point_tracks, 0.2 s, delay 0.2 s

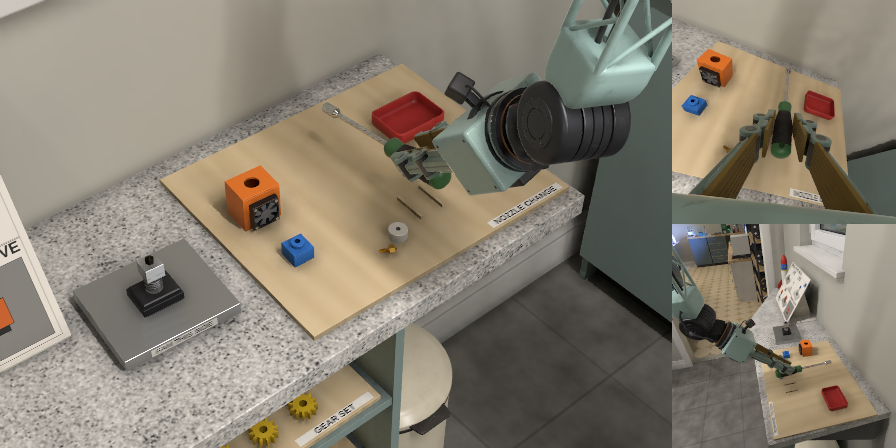R 107 -91 1434, -39 4 92, 72 -62 33, 31. Base. Camera 1053, -1 -72 -70
0: (464.9, 141.9, 1.323)
1: (404.8, 163.9, 1.425)
2: (432.3, 140.3, 1.442)
base: (0.000, 0.000, 0.000)

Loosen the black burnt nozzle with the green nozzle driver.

0: (440.0, 122.2, 1.292)
1: (377.8, 154.0, 1.386)
2: (382.8, 140.7, 1.394)
